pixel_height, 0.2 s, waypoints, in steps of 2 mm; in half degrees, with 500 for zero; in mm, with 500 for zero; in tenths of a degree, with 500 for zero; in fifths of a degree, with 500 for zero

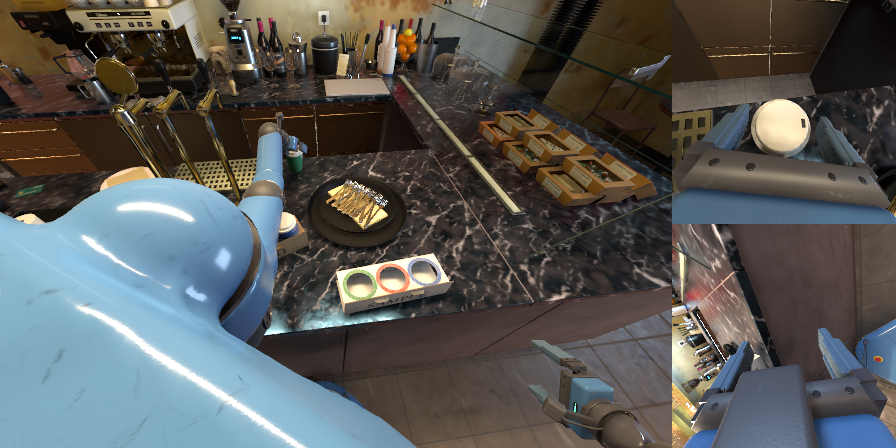R 449 610 114, 2 71 71, -2 71 -71, 94. L -180 554 912, 16 67 73, 98 0 -21, 94. Base. Head 41 49. Camera 1579, 0 75 66, 100 0 0

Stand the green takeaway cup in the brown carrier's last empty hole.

R539367484 L292150507500500500500 B500500500
